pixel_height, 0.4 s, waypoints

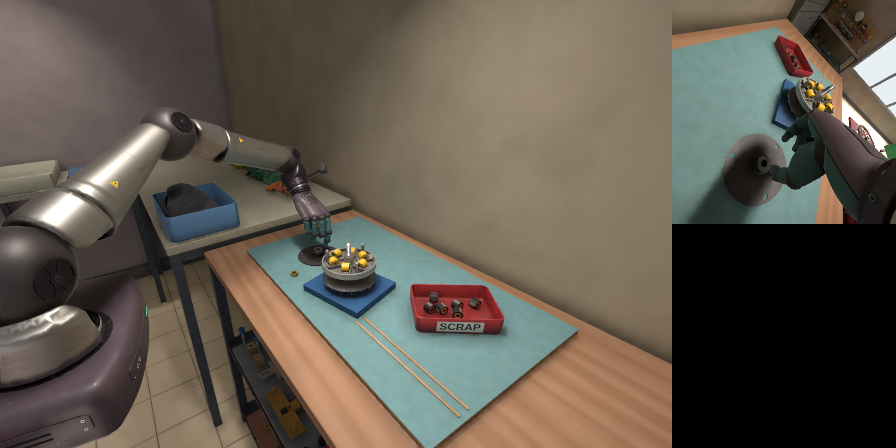R -62 427 861, 0 100 -1, 62 0 -78, 26, tips 15 19 124, 15 75 126, 6 44 74, -10 40 66, -21 40 59. Base. Camera 502, -1 41 91, 100 3 0

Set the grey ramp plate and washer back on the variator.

R317242055501472499499t500500500i500500500r500500500l500500500 B500500500
